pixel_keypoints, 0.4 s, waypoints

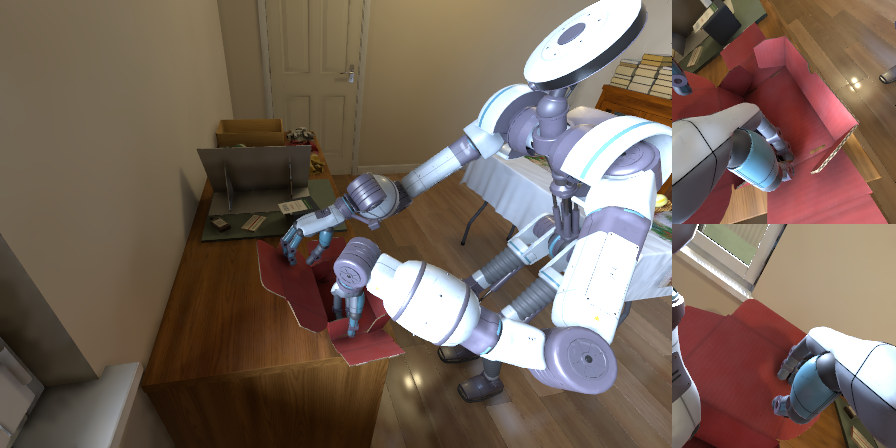R -93 94 882, -35 82 45, -89 -15 -43, 29, tips 21 33 153, 30 82 155, 6 83 155. L 34 273 846, 2 98 21, 33 19 -93, 0, tips 24 -46 152, 33 -66 155, 6 -67 151. Base. Camera 726, 4 -83 -56

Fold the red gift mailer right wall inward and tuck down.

R468504501469558505449557504t500500500i500500501m501499499 L509595509513662505510656505t500472488i496519491m500504499
